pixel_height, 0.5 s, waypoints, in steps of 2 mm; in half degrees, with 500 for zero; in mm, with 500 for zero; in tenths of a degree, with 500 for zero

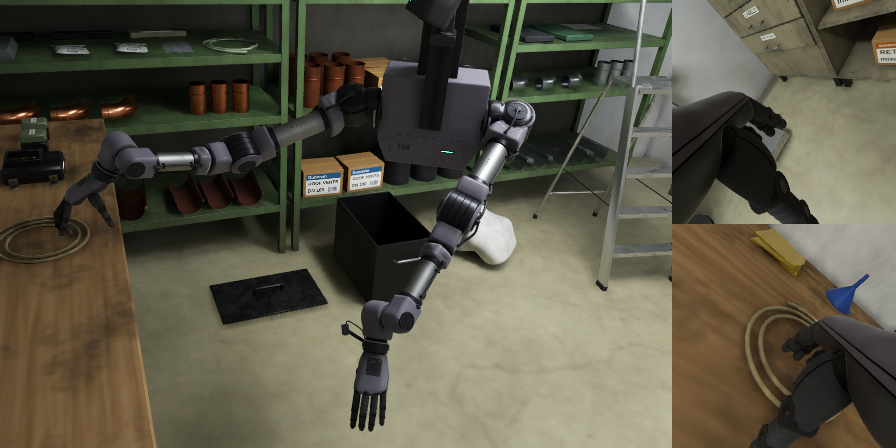R -596 762 1276, 0 100 0, -93 -1 -37, 96, tips 15 -12 123, 26 105 124, 5 106 125, -16 106 122, -40 102 103. L 121 1059 992, 0 100 0, 18 0 98, 96, tips 15 12 123, 26 -105 124, 5 -106 125, -16 -106 122, -40 -102 103. Base. Camera 1687, 3 49 87, 100 -6 0

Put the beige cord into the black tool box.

R087237445501500500500t500500500i500500500r500500500 L360405314 B500500500
